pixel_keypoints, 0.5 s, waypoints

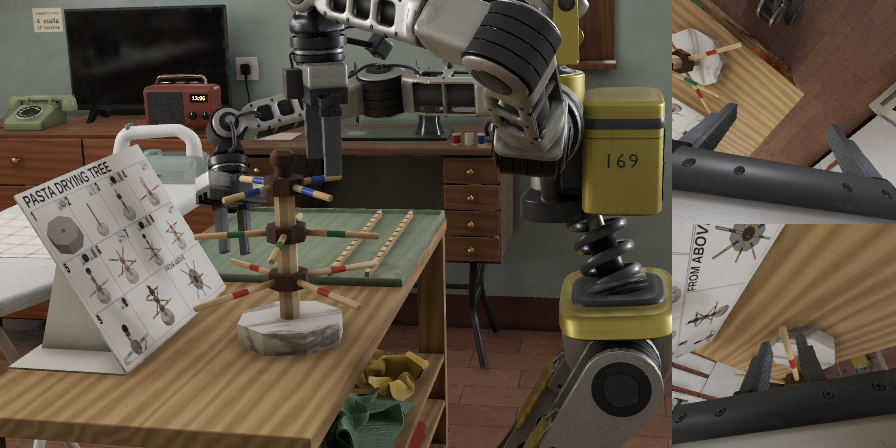R -168 37 1856, 10 96 -25, 79 8 61, 30. L -16 -84 1405, 4 97 24, 20 23 -95, 110. Base. Camera 1391, -4 -97 -24

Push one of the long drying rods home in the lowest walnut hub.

R394450496387552497412555497 L482256500 B500500500
